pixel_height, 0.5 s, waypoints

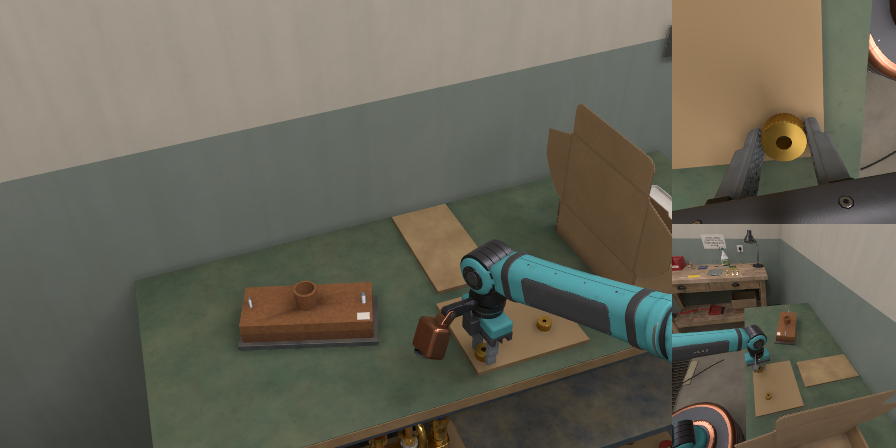R 211 1112 994, 0 100 0, 40 0 -91, 37. Base. Camera 1138, -5 61 79, 100 8 0

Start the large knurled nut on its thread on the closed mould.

R455310115500458500491 B500500500
